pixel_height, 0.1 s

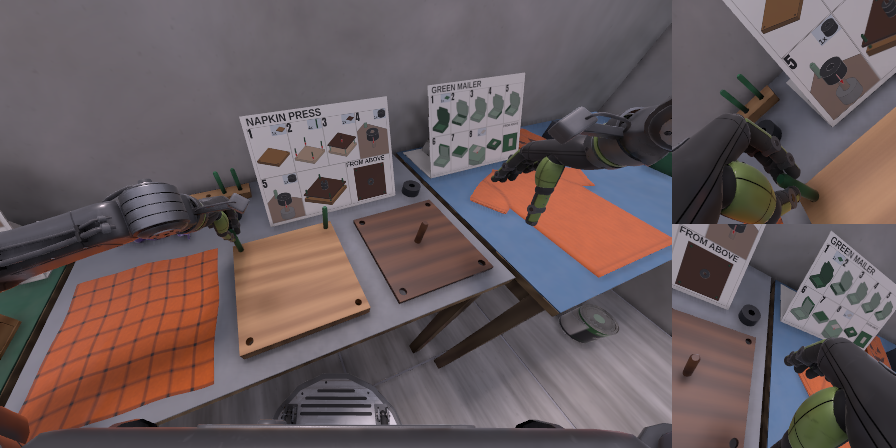R 332 275 319, -1 100 0, 1 0 100, 96, tips 15 -12 123, 21 106 124, 4 106 125, -13 107 122, -28 104 102. L -245 405 338, 4 100 6, 17 5 -98, 6, tips 14 -35 124, 23 -54 125, 6 -57 125, -10 -43 56, -22 -42 51. Base. Head 0 48. Camera 503, 0 74 67, 100 0 0

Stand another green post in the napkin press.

R514195228500500500500 L231232098500500500494t500496499i500502499m500502499r500500499l500500500 B500500500
